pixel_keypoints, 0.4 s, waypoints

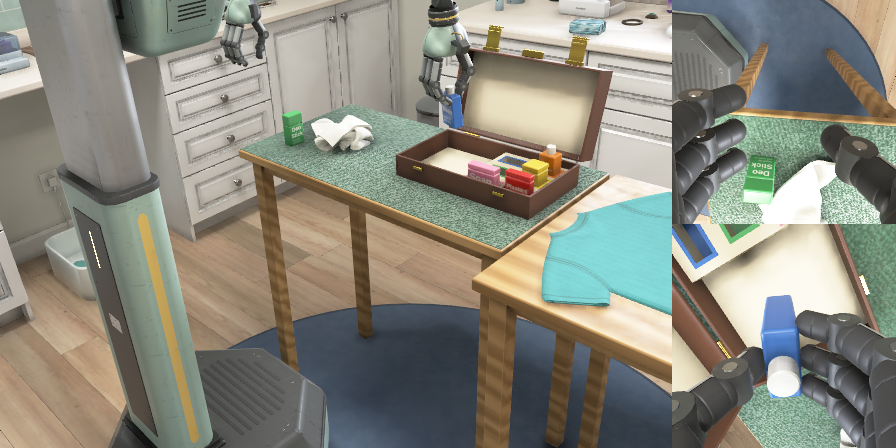R 237 -270 1430, 16 87 48, -92 30 -24, 18, tips 0 -19 145, 23 16 147, 0 16 147, -23 16 147. L -224 -434 1777, 7 87 48, 71 -38 59, 47, tips 0 33 145, 23 -31 147, 0 -32 147, -23 -31 147. Base. Camera 1462, -8 -87 -49

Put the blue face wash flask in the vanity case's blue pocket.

R658228479666310483659316482t500511496i500494498m500496498r500493498 L406177500424243501402254499t500500500i500500500m500499500r500500500 B500500500
